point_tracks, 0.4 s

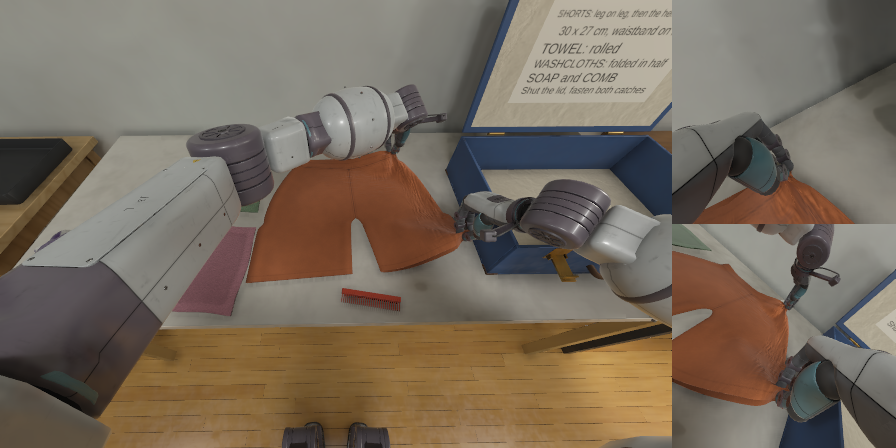R 333 25 627, 9 58 81, -10 -80 59, 0, tips 24 54 151, 33 72 154, 6 70 153. L 205 -257 866, 7 57 82, 8 81 -58, 0, tips 21 -59 149, 31 -66 153, 5 -69 153. Base. Head 0 54. Camera 623, 0 -58 -81
0: (485.6, 201.9, 0.530)
1: (468.2, 236.1, 0.621)
2: (464.9, 229.6, 0.633)
3: (0.024, 0.054, 0.151)
4: (0.033, 0.072, 0.154)
5: (0.006, 0.070, 0.153)
10: (398.3, 117.9, 0.768)
11: (394.3, 151.3, 0.861)
12: (393.1, 147.6, 0.872)
13: (0.021, -0.059, 0.149)
14: (0.031, -0.066, 0.153)
15: (0.005, -0.069, 0.153)
base: (0.000, 0.000, 0.000)
head: (0.001, 0.950)

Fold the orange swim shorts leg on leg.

0: (479.2, 178.9, 0.482)
1: (465.4, 221.3, 0.569)
2: (461.4, 214.8, 0.581)
3: (0.026, 0.081, 0.137)
4: (0.029, 0.050, 0.145)
5: (0.007, 0.061, 0.149)
10: (391.4, 106.0, 0.737)
11: (390.3, 141.9, 0.828)
12: (389.1, 138.2, 0.840)
13: (0.026, -0.083, 0.137)
14: (0.029, -0.047, 0.144)
15: (0.006, -0.059, 0.148)
head: (0.001, 0.952)
